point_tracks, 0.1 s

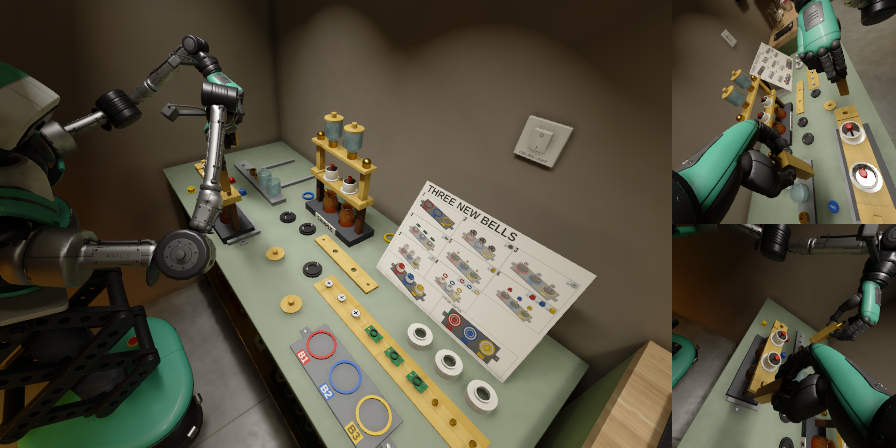R -311 -165 813, -4 79 62, -48 -56 68, 18, tips 15 28 124, 23 60 125, 6 60 125, -10 42 56, -22 41 52. L -338 -331 966, -5 78 62, -88 -33 35, 18, tips 15 -30 124, 23 -62 125, 6 -62 125, -10 -43 56, -22 -41 51. Base. Camera 1443, 4 -78 -62
0: (209.9, 116.9, 0.739)
1: (221.0, 164.6, 0.800)
2: (217.9, 158.7, 0.825)
3: (0.015, 0.028, 0.124)
4: (0.023, 0.060, 0.125)
5: (0.006, 0.060, 0.125)
6: (-0.010, 0.042, 0.056)
7: (-0.022, 0.041, 0.052)
10: (222.4, 79.2, 0.892)
11: (224.9, 118.4, 0.973)
12: (233.8, 120.9, 0.960)
13: (0.015, -0.030, 0.124)
14: (0.023, -0.062, 0.125)
15: (0.006, -0.062, 0.125)
16: (-0.010, -0.043, 0.056)
17: (-0.022, -0.041, 0.051)
base: (0.000, 0.000, 0.000)

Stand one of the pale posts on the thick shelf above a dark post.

0: (211.8, 118.1, 0.770)
1: (222.1, 162.6, 0.837)
2: (219.4, 159.3, 0.852)
3: (0.016, 0.039, 0.121)
4: (0.023, 0.054, 0.124)
5: (0.006, 0.055, 0.123)
6: (-0.011, 0.042, 0.056)
7: (-0.021, 0.041, 0.051)
10: (222.2, 79.1, 0.892)
11: (226.5, 118.8, 0.970)
12: (232.0, 120.3, 0.962)
13: (0.015, -0.040, 0.122)
14: (0.022, -0.057, 0.124)
15: (0.006, -0.058, 0.123)
17: (-0.021, -0.041, 0.051)
